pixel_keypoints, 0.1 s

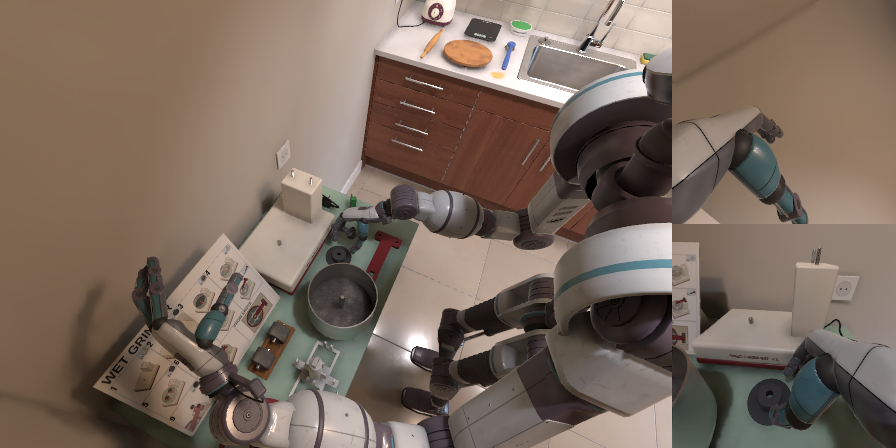R 28 63 1160, -33 82 47, -80 -51 31, 34, tips 21 20 153, 22 95 154, 9 54 93. L -252 91 615, 1 -88 48, 89 23 39, 119, tips 21 14 152, 30 -130 154, 6 -130 154. Base. Camera 1030, 4 -59 -81

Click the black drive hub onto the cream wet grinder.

R519485502514536500499521503t500499500i500500500m499500500 L344678500 B500500500
